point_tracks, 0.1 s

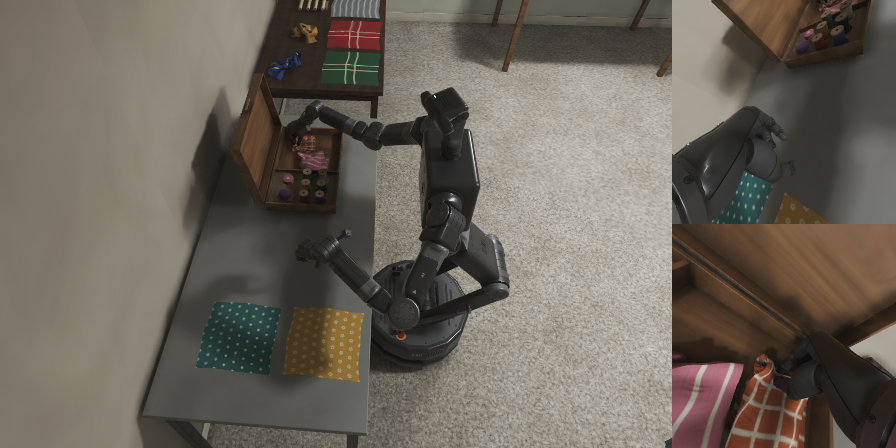R -194 -387 2240, 3 62 79, -99 -9 11, 0, tips 15 35 124, 17 50 125, 6 45 63, -11 43 56, -22 42 51. L -84 131 1665, 1 62 78, 66 58 -47, 22, tips 15 -21 125, 15 -72 126, 7 -44 74, -10 -40 66, -21 -39 59. Base. Camera 2336, -2 -62 -78
0: (292.0, 122.6, 2.146)
1: (296.5, 142.4, 2.239)
2: (292.4, 142.1, 2.241)
3: (0.015, 0.035, 0.124)
4: (0.017, 0.050, 0.125)
5: (0.006, 0.045, 0.063)
6: (-0.011, 0.043, 0.056)
7: (-0.022, 0.042, 0.051)
10: (309.7, 239.6, 1.571)
11: (315.3, 263.3, 1.655)
12: (307.7, 256.0, 1.675)
13: (0.015, -0.021, 0.125)
14: (0.015, -0.072, 0.126)
15: (0.007, -0.044, 0.074)
16: (-0.010, -0.040, 0.066)
17: (-0.021, -0.039, 0.059)
base: (0.000, 0.000, 0.000)

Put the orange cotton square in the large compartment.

0: (292.1, 122.9, 2.147)
1: (296.6, 142.7, 2.240)
2: (292.5, 142.4, 2.242)
3: (0.017, 0.053, 0.117)
4: (0.020, 0.034, 0.117)
5: (0.006, 0.044, 0.066)
6: (-0.011, 0.042, 0.058)
7: (-0.021, 0.041, 0.052)
10: (309.7, 239.5, 1.571)
11: (315.2, 263.2, 1.655)
12: (307.7, 255.9, 1.675)
